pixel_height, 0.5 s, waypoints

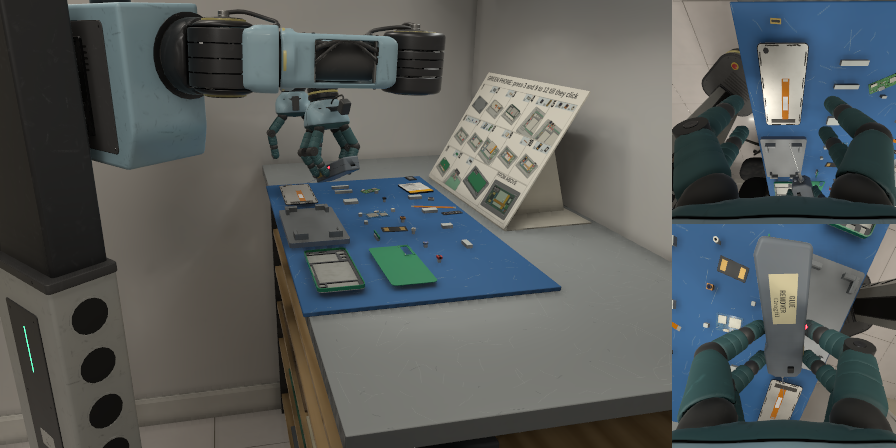R -11 281 1117, 10 97 -21, -87 -1 -49, 32, tips 19 -24 131, 19 24 131, -19 26 131, -19 -25 130. L -95 288 1316, 2 99 -14, 98 0 18, 79, tips 19 48 131, 19 -48 131, -19 -48 131, -19 48 131. Base. Camera 401, 0 33 94, 100 1 0

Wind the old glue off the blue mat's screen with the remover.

R331168120500500500485t500518495i500467484m500469487r500532485 L295150113500500500501t500500499i500499499m500499499r500501499 B500500500
